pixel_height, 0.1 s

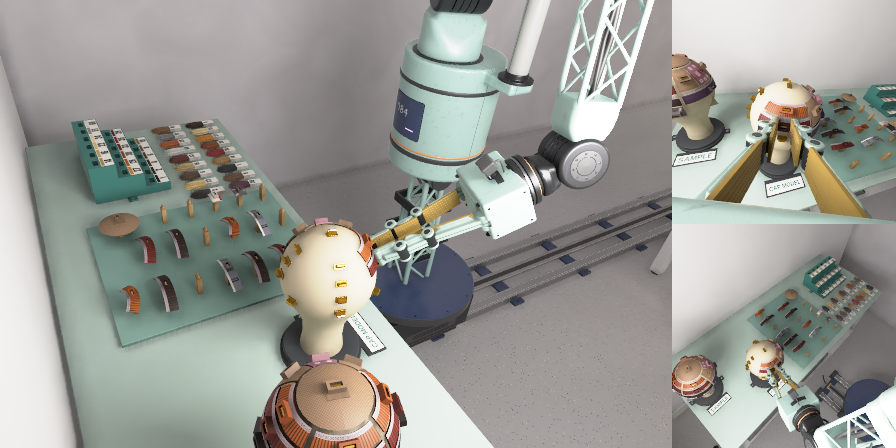R 131 541 688, -85 49 -16, -19 0 98, 22. Camera 788, 5 59 81, 100 -8 0

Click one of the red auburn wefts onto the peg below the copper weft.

R385245246500500500516
